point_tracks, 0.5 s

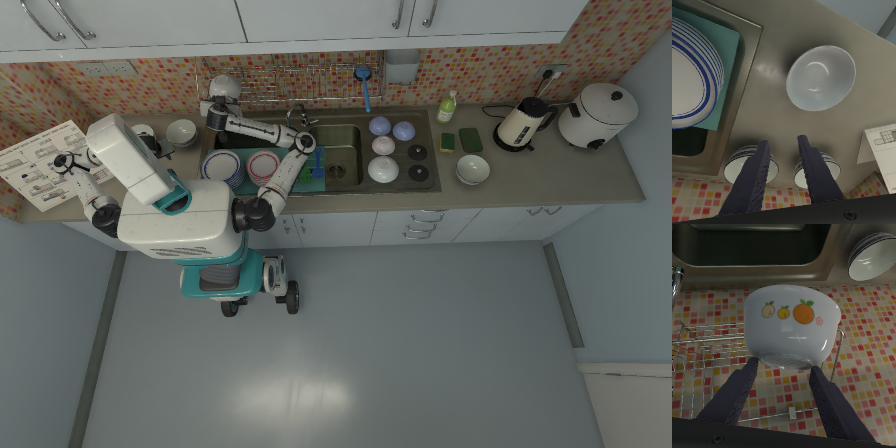R -436 -483 1259, -19 -55 82, -97 -4 -25, 66. L -732 -274 1364, -28 0 96, -85 47 -25, 36. Base. Camera 1350, -2 -39 -92
0: (220.4, 107.4, 1.162)
1: (235.2, 101.1, 1.270)
2: (211.9, 98.0, 1.249)
10: (155.2, 152.4, 1.249)
11: (155.8, 161.3, 1.357)
12: (168.8, 155.6, 1.371)
base: (0.000, 0.000, 0.000)

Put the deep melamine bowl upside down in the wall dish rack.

0: (240.4, 93.3, 1.173)
1: (256.6, 85.6, 1.272)
2: (237.2, 86.1, 1.271)
10: (175.7, 165.9, 1.305)
11: (164.9, 173.8, 1.389)
12: (178.6, 171.2, 1.420)
